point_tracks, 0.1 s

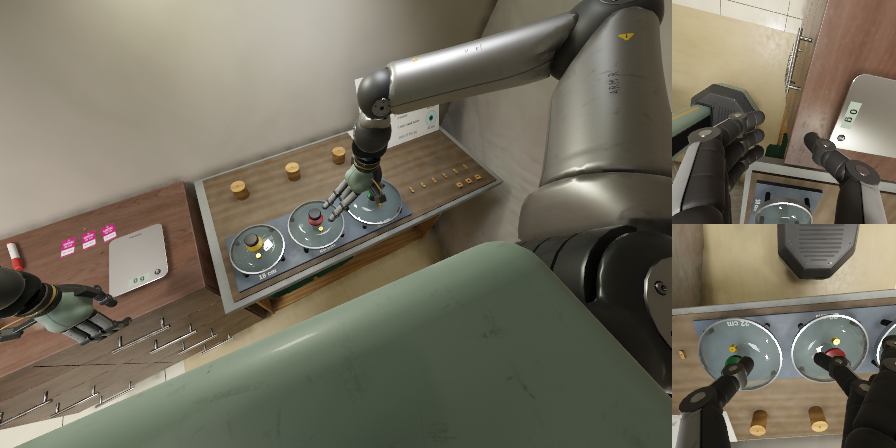R 69 -65 651, -1 51 86, -89 38 -24, 69, tips 0 -45 145, 23 102 129, 0 42 147, -23 100 131. L -545 220 545, 0 51 86, -56 -71 42, 45, tips 0 32 145, 23 -30 147, 0 -30 147, -23 -30 146. Base. Camera 737, 0 -51 -86
0: (363.9, 171.4, 0.548)
1: (371.8, 195.3, 0.662)
2: (345.2, 206.2, 0.641)
3: (0.000, -0.045, 0.145)
4: (0.023, 0.102, 0.129)
5: (0.000, 0.042, 0.147)
6: (-0.023, 0.100, 0.131)
10: (58.7, 303.5, 0.442)
11: (109.1, 302.0, 0.558)
12: (112.9, 325.5, 0.531)
13: (0.000, 0.032, 0.145)
14: (0.023, -0.030, 0.147)
15: (0.000, -0.030, 0.147)
16: (-0.023, -0.030, 0.146)
base: (0.000, 0.000, 0.000)

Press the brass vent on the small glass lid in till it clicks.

done
